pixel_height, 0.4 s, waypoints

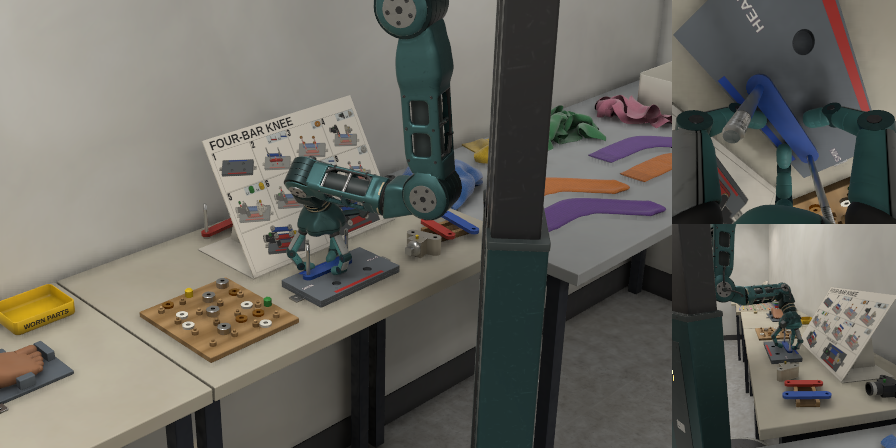R -30 1038 1992, 6 100 -4, -34 -2 -94, 44, tips 0 -30 136, 28 16 137, -25 15 135. Base. Camera 1052, 0 42 91, 100 1 0

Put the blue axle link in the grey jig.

R324261032500500500503t500499500i499499500m496503503
